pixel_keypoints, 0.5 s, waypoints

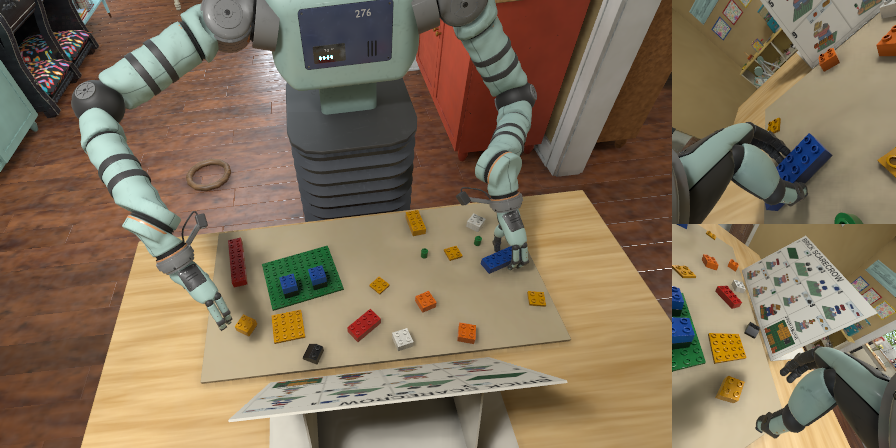R -225 161 819, 8 67 74, 64 54 -55, 55, tips 12 5 105, 17 73 105, 3 73 105. L 371 71 955, 8 66 75, -40 -67 63, 37, tips 13 -14 105, 17 -65 106, 3 -63 106. Base. Camera 1594, -8 -66 -75

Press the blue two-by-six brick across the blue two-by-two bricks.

R360570500370606502391647498t500500500i500500500m500501500 L674481479657530473667546489t501477494i500520496m500512497 B500500500
